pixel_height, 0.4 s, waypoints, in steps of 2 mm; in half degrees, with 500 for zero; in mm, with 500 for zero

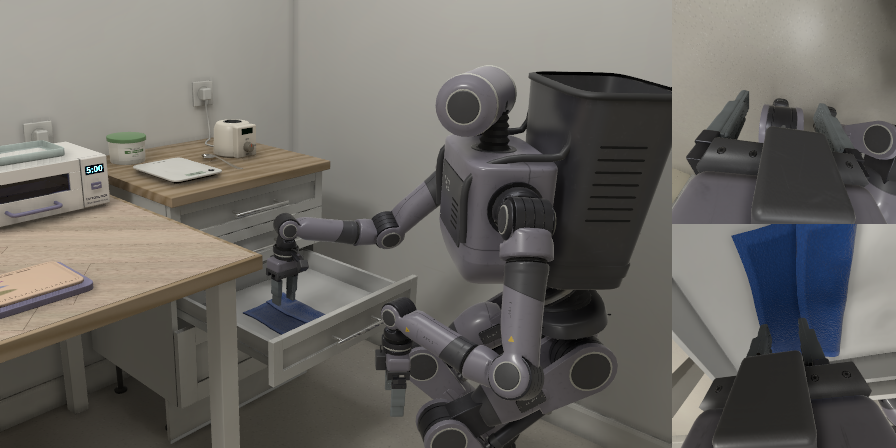R -124 813 1731, -4 100 3, 70 1 71, 40. L 151 869 1339, 0 100 0, -4 0 100, 94. Camera 1324, 1 33 95, 100 -2 0

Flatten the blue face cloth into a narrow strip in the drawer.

R286308254499440496500 L393396227
